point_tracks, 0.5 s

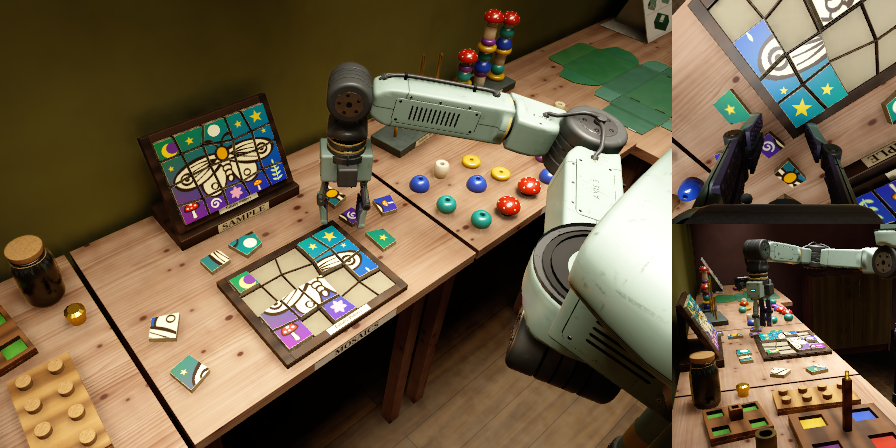R 11 -18 1001, -4 73 69, -100 1 -7, 52. Base. Camera 1418, 3 -73 -69
0: (344.6, 159.1, 0.918)
1: (361.1, 212.6, 1.003)
2: (321.3, 213.1, 0.998)
base: (0.000, 0.000, 0.000)

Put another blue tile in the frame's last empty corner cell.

0: (340.7, 131.0, 0.977)
1: (349.7, 193.9, 1.039)
2: (326.3, 174.3, 1.079)
